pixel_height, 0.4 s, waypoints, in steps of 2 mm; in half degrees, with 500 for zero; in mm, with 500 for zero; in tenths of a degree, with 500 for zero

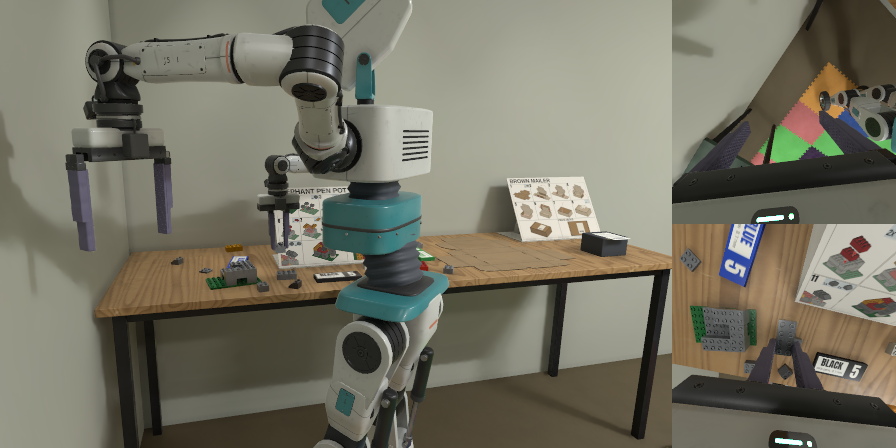R -181 368 1468, 1 100 0, 94 -1 33, 31. L -331 165 727, 0 100 0, 51 0 86, 128. Base. Camera 1257, 0 20 98, 100 -1 0

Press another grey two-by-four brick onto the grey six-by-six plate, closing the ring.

R230251440500490501469 L128233546500500500500
